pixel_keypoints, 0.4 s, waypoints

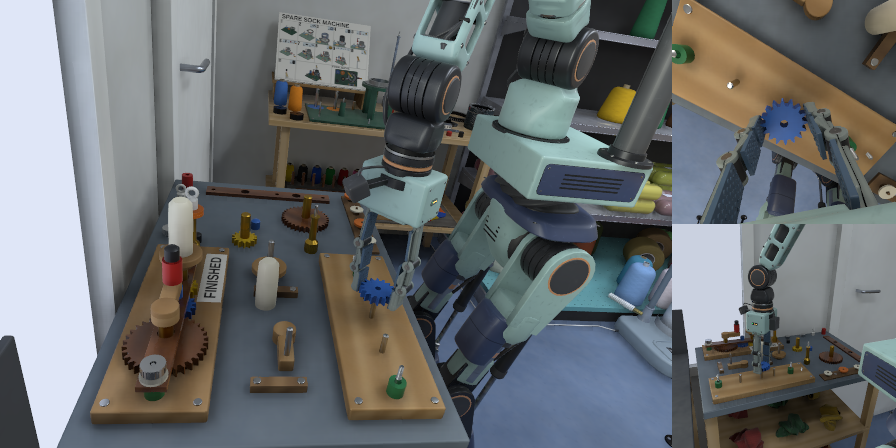R 62 88 657, -15 88 45, -79 -38 48, 50. Base. Camera 447, 15 -88 -46

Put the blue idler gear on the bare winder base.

R557489507557612510524584502
